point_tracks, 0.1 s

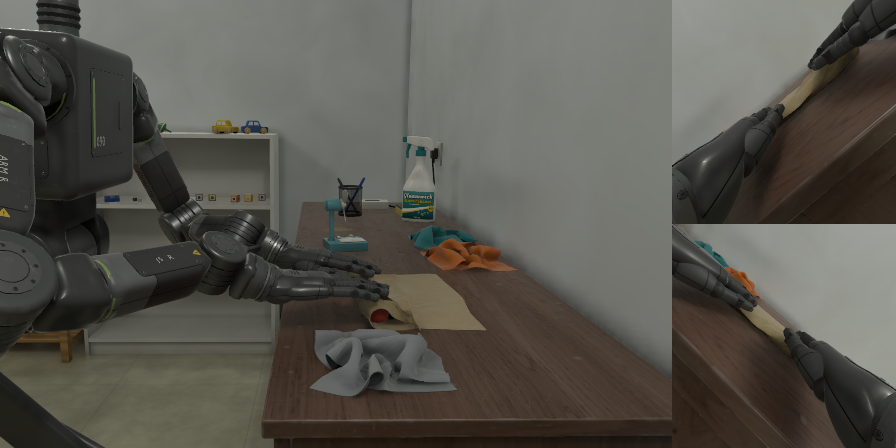R -8 168 870, 42 85 31, 85 -49 20, 30, tips 56 104 74, 27 143 97, 4 154 102, -18 145 98, -40 123 85. L -8 150 1048, 44 89 10, -88 41 22, 30, tips 56 -104 74, 27 -144 97, 4 -154 102, -18 -145 98, -40 -123 86. Base. Camera 1108, 1 -98 -18
0: (297.2, 265.9, 0.833)
1: (316.7, 336.2, 0.865)
2: (343.2, 319.8, 0.875)
3: (0.056, 0.104, 0.074)
4: (0.027, 0.143, 0.097)
5: (0.004, 0.154, 0.102)
6: (-0.018, 0.145, 0.098)
7: (-0.040, 0.123, 0.085)
10: (302.9, 245.7, 1.036)
11: (319.3, 305.8, 1.054)
12: (342.0, 296.0, 1.043)
13: (0.056, -0.104, 0.074)
14: (0.027, -0.144, 0.097)
15: (0.004, -0.154, 0.102)
16: (-0.018, -0.145, 0.098)
17: (-0.040, -0.123, 0.086)
base: (0.000, 0.000, 0.000)

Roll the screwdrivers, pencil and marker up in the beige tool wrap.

0: (297.3, 266.2, 0.833)
1: (316.6, 336.5, 0.865)
2: (343.3, 320.1, 0.875)
4: (0.027, 0.144, 0.097)
7: (-0.039, 0.123, 0.085)
10: (302.9, 246.1, 1.037)
11: (319.3, 306.1, 1.054)
12: (341.9, 296.3, 1.043)
13: (0.055, -0.104, 0.074)
17: (-0.040, -0.123, 0.085)
